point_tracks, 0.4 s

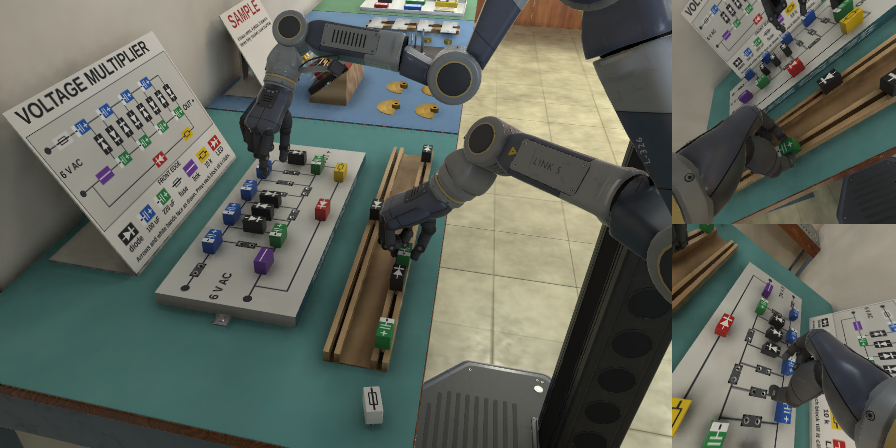R -115 -115 1048, -1 82 57, -44 51 -74, 29, tips 15 16 124, 15 77 126, 6 43 71, -10 41 62, -22 40 55. L 108 43 898, 0 82 57, 97 14 -19, 8, tips 15 -29 124, 16 -60 126, 6 -44 74, -10 -41 65, -21 -39 59. Base. Camera 583, 0 -82 -57
0: (269.7, 101.1, 0.980)
1: (280.0, 156.3, 1.066)
2: (266.5, 167.5, 1.030)
3: (0.015, 0.016, 0.124)
4: (0.015, 0.077, 0.126)
5: (0.006, 0.043, 0.071)
6: (-0.010, 0.041, 0.062)
7: (-0.022, 0.040, 0.055)
10: (408.0, 185.5, 0.830)
11: (411.0, 251.1, 0.895)
12: (393.7, 248.5, 0.901)
13: (0.015, -0.029, 0.124)
14: (0.016, -0.060, 0.126)
15: (0.006, -0.044, 0.074)
16: (-0.010, -0.041, 0.065)
17: (-0.021, -0.039, 0.059)
base: (0.000, 0.000, 0.000)

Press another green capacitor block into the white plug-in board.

0: (328.0, 91.2, 1.018)
1: (338.3, 147.0, 1.098)
2: (318.4, 154.2, 1.073)
3: (0.016, 0.016, 0.124)
4: (0.015, 0.078, 0.126)
5: (0.006, 0.043, 0.074)
6: (-0.010, 0.041, 0.066)
7: (-0.021, 0.039, 0.058)
10: (400.6, 156.1, 0.812)
11: (401.7, 224.8, 0.878)
12: (389.0, 223.1, 0.882)
13: (0.017, -0.043, 0.121)
14: (0.018, -0.046, 0.121)
15: (0.006, -0.044, 0.069)
16: (-0.010, -0.041, 0.061)
17: (-0.020, -0.040, 0.055)
